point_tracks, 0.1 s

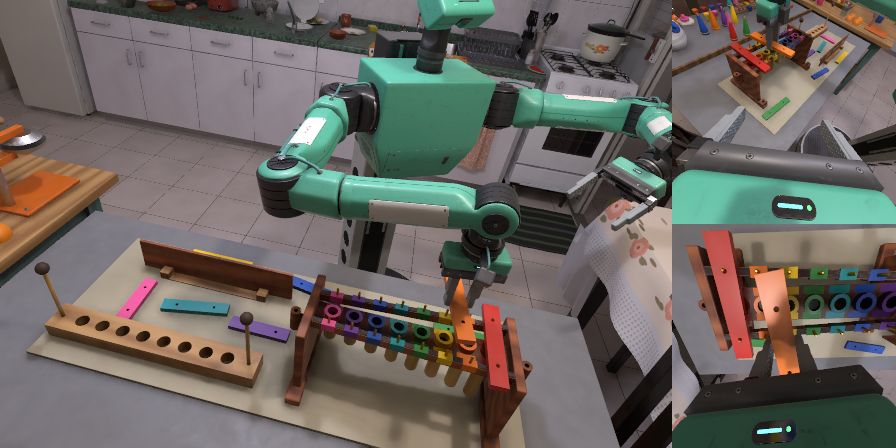R 233 142 788, -10 79 61, -99 -12 -1, 31. L 554 -35 893, -81 58 7, -36 -59 72, 110. Base. Camera 811, 10 -79 -60
0: (477.4, 250.8, 0.716)
1: (471.3, 299.8, 0.788)
2: (444.6, 296.5, 0.788)
10: (641.5, 173.9, 0.884)
11: (570.0, 190.6, 0.940)
12: (619.0, 224.9, 0.846)
base: (0.000, 0.000, 0.000)

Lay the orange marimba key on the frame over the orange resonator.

0: (493.0, 271.1, 0.694)
1: (484.0, 320.9, 0.764)
2: (459.3, 315.8, 0.768)
10: (641.6, 173.9, 0.884)
11: (570.1, 190.7, 0.940)
12: (619.0, 224.9, 0.846)
